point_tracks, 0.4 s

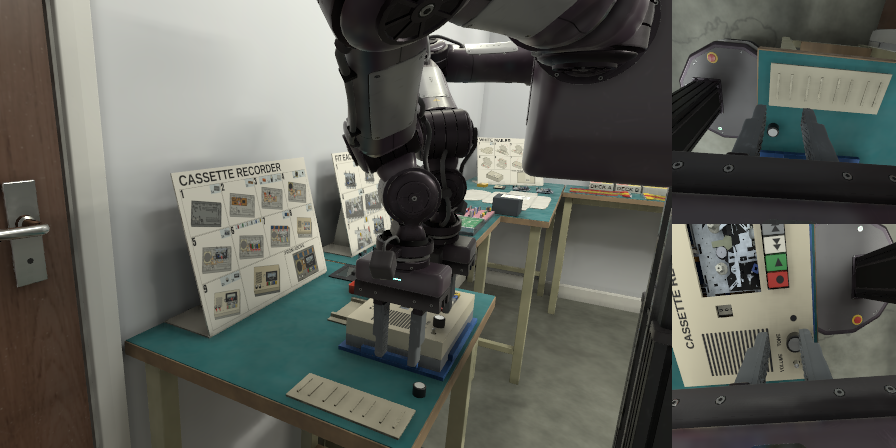R 169 132 757, 5 92 38, 87 15 -47, 29. L 80 164 583, -3 97 24, -88 -14 46, 34. Base. Camera 1183, 3 -97 -24
0: (437.0, 236.4, 0.711)
1: (420.7, 297.7, 0.768)
2: (448.8, 304.2, 0.745)
10: (402.4, 261.7, 0.554)
11: (377.2, 343.5, 0.595)
12: (416.3, 354.8, 0.570)
base: (0.000, 0.000, 0.000)

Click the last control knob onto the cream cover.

0: (409.1, 218.9, 0.813)
1: (395.4, 275.5, 0.866)
2: (419.8, 280.5, 0.843)
10: (416.7, 263.1, 0.588)
11: (392.0, 340.5, 0.629)
12: (429.5, 351.1, 0.604)
